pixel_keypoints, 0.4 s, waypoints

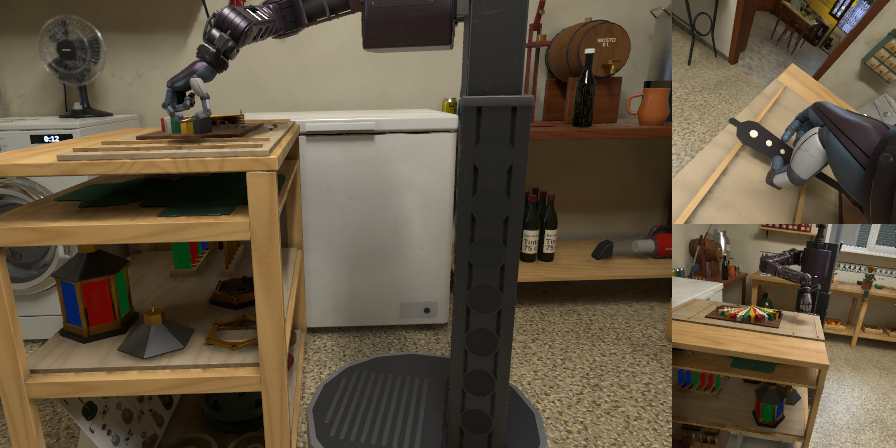R -289 -199 939, 3 100 10, -100 3 -2, 15, tips 14 16 91, 15 50 92, 5 37 58, -9 34 52, -18 34 47. Base. Camera 944, -2 -96 -27

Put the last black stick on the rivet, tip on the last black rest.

R347243504358337504343338504t500500499i500498499m500500500r500500500l500500500 B500500500
